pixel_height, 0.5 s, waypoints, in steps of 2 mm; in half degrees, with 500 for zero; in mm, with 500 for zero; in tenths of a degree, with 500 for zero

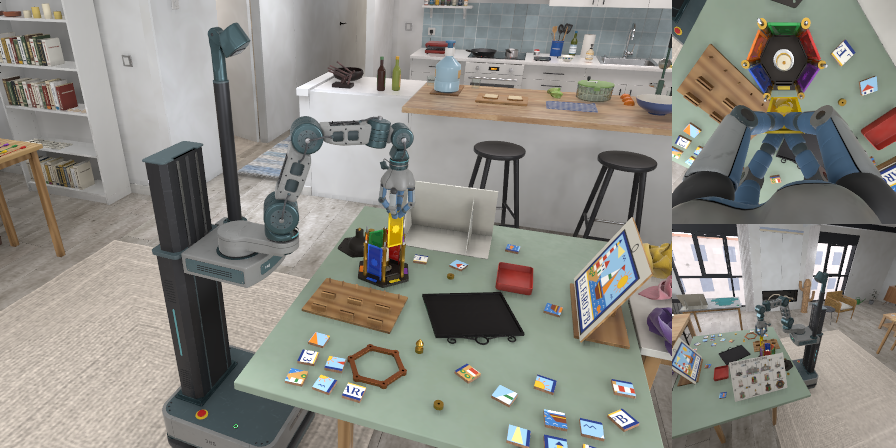R 197 729 1516, 0 100 0, 94 0 -35, 6, tips 0 -12 156, 12 0 156, 0 13 157, -13 0 156. Base. Camera 1801, 0 45 89, 100 0 0

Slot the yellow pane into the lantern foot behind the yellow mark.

R394232499503500501494t500510495i485500491m500484490r516500490 B500500500
